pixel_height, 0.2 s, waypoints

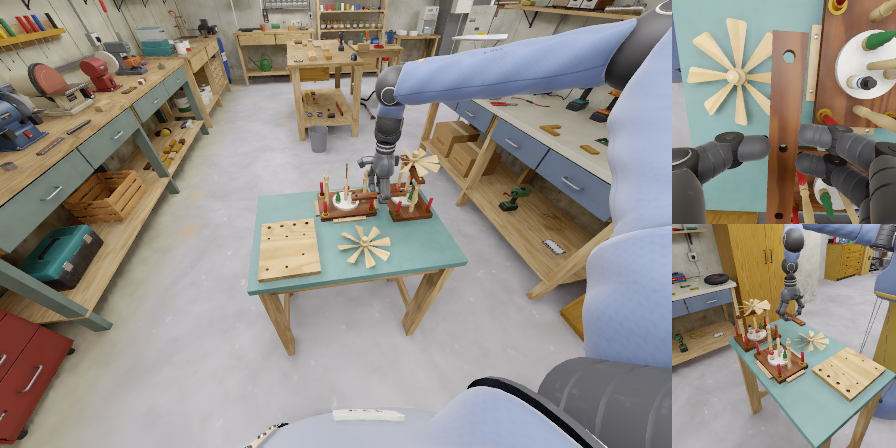R 151 532 664, 1 100 0, -13 1 99, 24, tips 0 -24 158, 15 22 160, -15 22 160. Base. Camera 698, 0 71 70, 100 0 0

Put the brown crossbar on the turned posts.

R365182199500500500485t500503498i500497499m500497499 B500500500
